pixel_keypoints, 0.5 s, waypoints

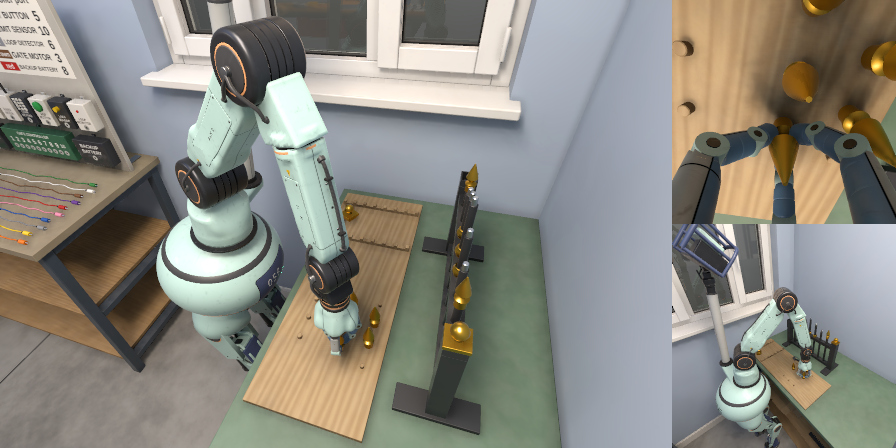R 6 262 821, 5 74 67, 81 37 -47, 13, tips 0 -15 146, 12 7 146, -12 7 146. Base. Camera 787, -5 -74 -67

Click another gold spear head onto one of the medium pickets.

R500617480499662479506669486t500512494i484490491m516490490 B500500500
